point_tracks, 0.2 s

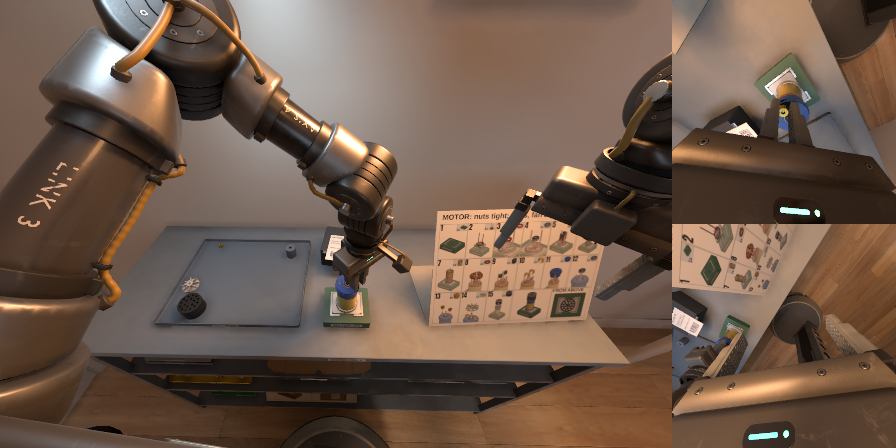R 299 53 313, 0 74 68, 70 48 -53, 110. L 50 132 516, 0 74 68, -78 43 -46, 13. Base. Camera 590, 0 -74 -67
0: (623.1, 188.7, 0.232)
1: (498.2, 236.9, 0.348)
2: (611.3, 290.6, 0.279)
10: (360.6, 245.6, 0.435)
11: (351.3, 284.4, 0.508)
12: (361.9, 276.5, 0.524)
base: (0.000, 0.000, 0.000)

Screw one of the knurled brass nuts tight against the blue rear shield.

0: (622.4, 188.7, 0.232)
1: (497.8, 236.9, 0.348)
2: (610.8, 290.6, 0.279)
10: (359.5, 245.7, 0.433)
11: (352.0, 282.4, 0.511)
12: (359.5, 278.8, 0.518)
